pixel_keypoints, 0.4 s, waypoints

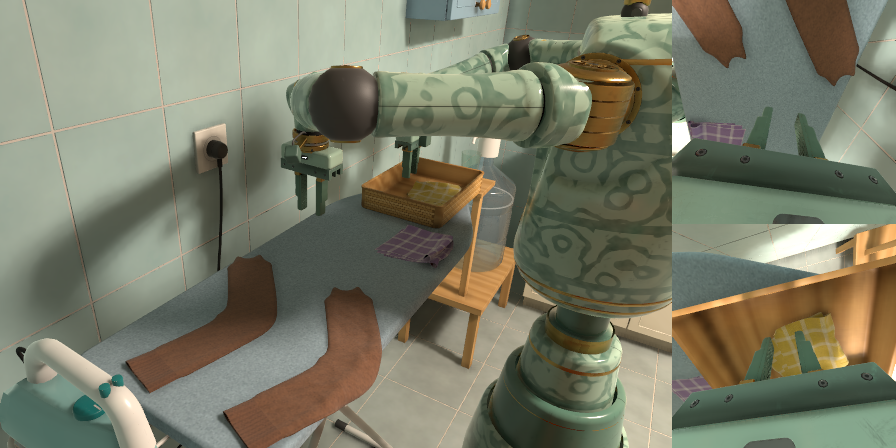R 196 -141 1350, -2 90 44, 55 -36 76, 31. L -48 -35 990, -3 89 46, -84 -27 48, 33. Base. Camera 1416, 3 -90 -44

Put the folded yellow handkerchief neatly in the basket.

R575361503569429508574423499 L475384500
